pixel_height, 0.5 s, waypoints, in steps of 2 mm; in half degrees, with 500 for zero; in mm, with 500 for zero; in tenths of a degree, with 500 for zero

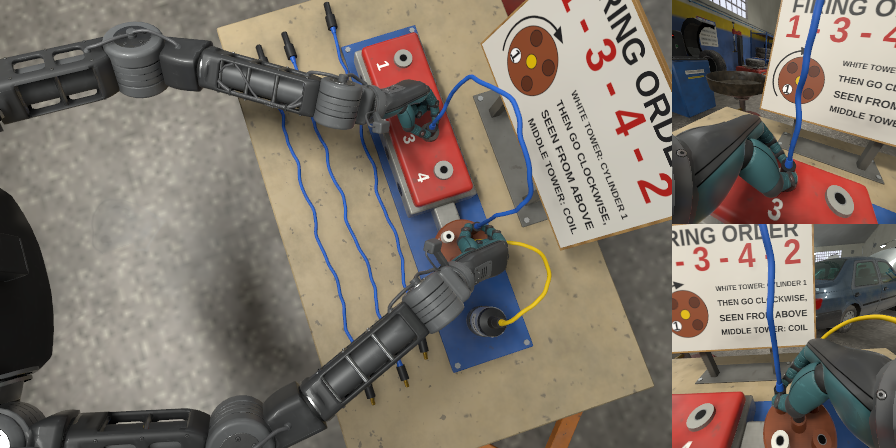R 263 983 138, 3 79 61, 100 -6 3, 3, tips 18 35 124, 16 60 126, 7 45 60, -10 44 56. L 183 991 338, 54 76 -36, -59 4 -80, 6, tips 18 -32 124, 15 -62 125, 7 -45 63, -10 -43 56. Base. Camera 1956, 0 99 15, 100 0 0

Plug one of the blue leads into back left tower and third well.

R474228485498500504497t502531486i506468484m500500502r500500500 L428125483500500503494t500472488i506529487r500500500 B500500500
